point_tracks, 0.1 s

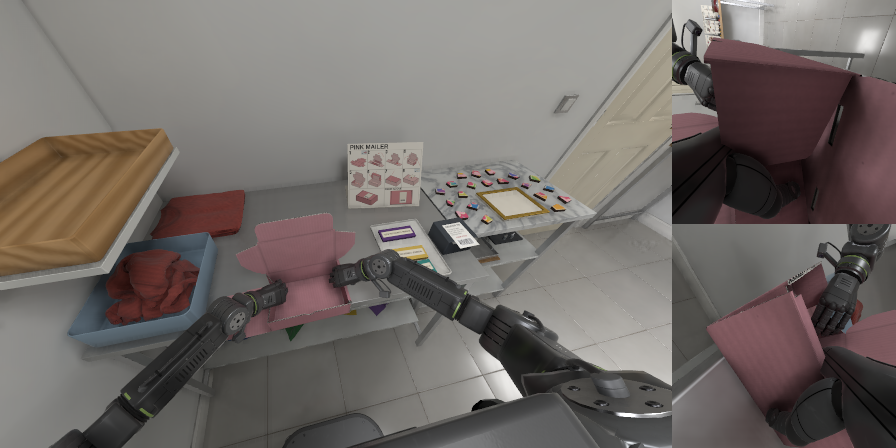R 19 193 741, -12 35 93, -97 14 -18, 6, tips 15 33 103, 18 51 104, 3 52 103, -11 52 102, -23 53 92. L -189 218 714, -18 2 98, -98 11 -18, 0, tips 14 -36 103, 18 -48 105, 4 -44 104, -10 -43 101, -23 -45 91. Base. Camera 1521, 0 -71 -71
0: (347.0, 276.7, 0.630)
1: (344.7, 280.7, 0.743)
2: (337.0, 282.2, 0.739)
3: (0.015, 0.033, 0.103)
4: (0.018, 0.051, 0.104)
5: (0.003, 0.052, 0.103)
6: (-0.011, 0.052, 0.102)
7: (-0.023, 0.053, 0.092)
10: (272.1, 304.0, 0.597)
11: (272.4, 292.0, 0.713)
12: (278.8, 291.0, 0.716)
13: (0.014, -0.036, 0.103)
14: (0.018, -0.048, 0.105)
15: (0.004, -0.044, 0.104)
16: (-0.010, -0.043, 0.101)
17: (-0.023, -0.045, 0.091)
base: (0.000, 0.000, 0.000)

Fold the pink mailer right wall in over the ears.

0: (348.7, 283.0, 0.632)
1: (343.2, 282.0, 0.748)
2: (337.4, 283.1, 0.744)
3: (0.014, 0.045, 0.098)
4: (0.018, 0.050, 0.104)
5: (0.003, 0.053, 0.103)
6: (-0.011, 0.051, 0.102)
10: (272.8, 304.6, 0.598)
11: (273.2, 292.5, 0.714)
12: (279.6, 291.5, 0.718)
13: (0.014, -0.051, 0.096)
14: (0.018, -0.039, 0.101)
15: (0.003, -0.043, 0.102)
16: (-0.010, -0.044, 0.101)
